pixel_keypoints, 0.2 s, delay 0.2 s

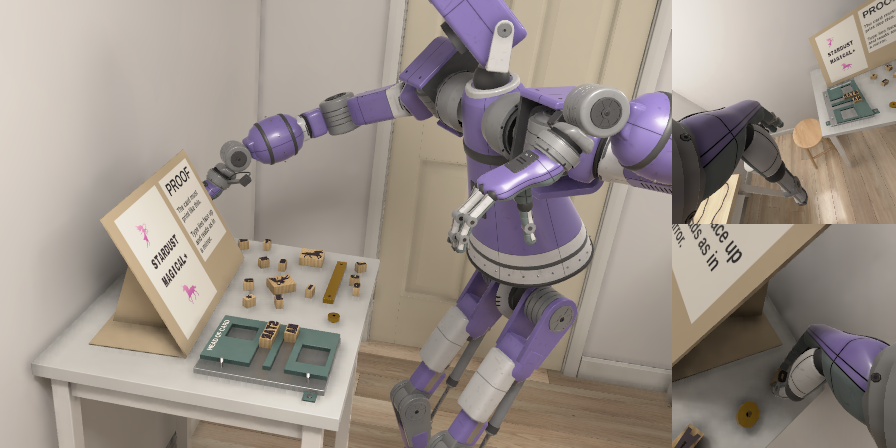R -351 27 1663, -7 91 40, -89 13 -45, 11, tips 15 27 125, 15 63 126, 7 44 74, -10 41 66. L 227 20 952, -8 91 40, 98 -1 21, 96, tips 15 12 123, 21 -106 124, 4 -106 125, -13 -107 122. Base. Camera 747, 8 -91 -40

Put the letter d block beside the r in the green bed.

R361435494365501493357502496t501513497i502487497m500500495r500500495 L670401500i500500500m500500500 B500500500
